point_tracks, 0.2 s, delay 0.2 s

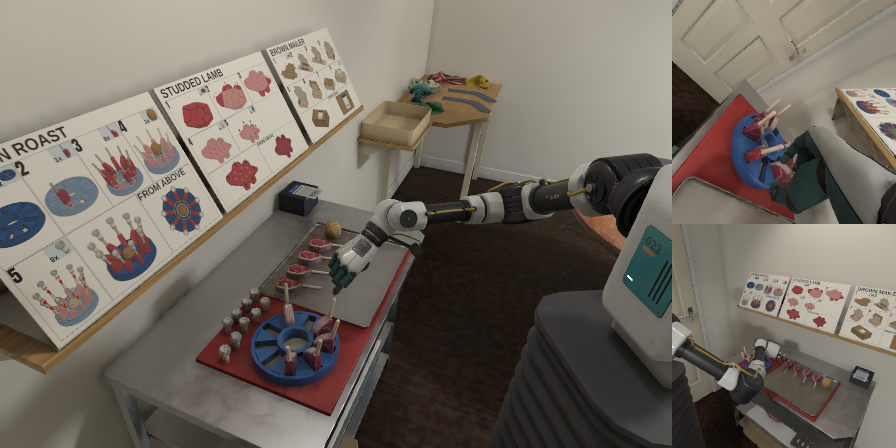R 13 158 1117, -44 75 50, -50 26 -83, 18, tips 15 24 124, 15 70 125, 7 43 74, -10 40 66, -22 39 59. Base. Camera 884, 3 -84 -54
0: (362.5, 252.0, 1.057)
1: (343.7, 283.4, 1.132)
2: (336.3, 289.1, 1.101)
3: (0.015, 0.024, 0.124)
4: (0.015, 0.070, 0.125)
5: (0.007, 0.043, 0.074)
6: (-0.010, 0.040, 0.066)
7: (-0.022, 0.039, 0.059)
base: (0.000, 0.000, 0.000)

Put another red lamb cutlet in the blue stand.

0: (368.4, 259.7, 1.097)
1: (346.1, 283.4, 1.181)
2: (341.4, 291.7, 1.151)
6: (-0.010, 0.041, 0.066)
7: (-0.021, 0.039, 0.059)
